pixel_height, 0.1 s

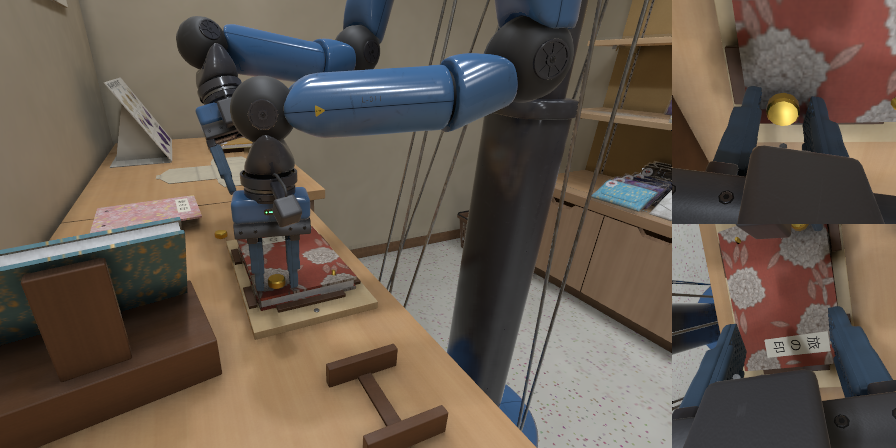R -127 166 558, 36 86 -36, -90 22 -37, 66. L -82 275 441, 0 100 0, 98 0 19, 35. Base. Camera 323, 0 40 92, 100 0 0

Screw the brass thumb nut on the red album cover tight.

R254177156 L275276048500442500500 B500500500
